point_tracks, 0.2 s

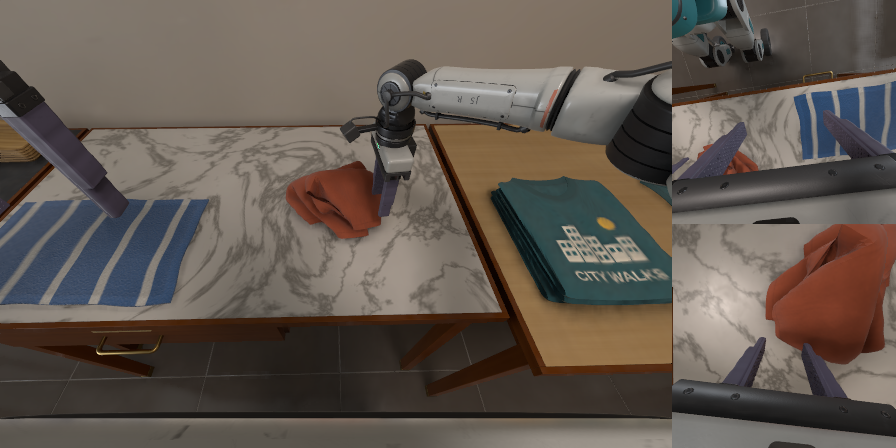R 105 -56 605, 1 61 79, -12 -78 61, 60. L -314 -22 283, 1 62 78, -100 2 0, 128. Base. Head 0 52. Camera 683, 0 -62 -79
0: (387.6, 157.6, 0.510)
1: (383.6, 212.1, 0.580)
2: (376.0, 187.3, 0.629)
10: (-94.5, 91.7, 0.189)
11: (-17.8, 204.6, 0.283)
12: (116.3, 202.1, 0.283)
base: (0.000, 0.000, 0.000)
head: (0.000, 0.906)

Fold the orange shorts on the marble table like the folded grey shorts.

0: (387.7, 161.6, 0.513)
1: (381.9, 215.0, 0.584)
2: (377.1, 190.7, 0.631)
10: (-94.5, 91.7, 0.189)
11: (-17.8, 204.6, 0.283)
12: (116.4, 202.1, 0.283)
head: (0.000, 0.903)
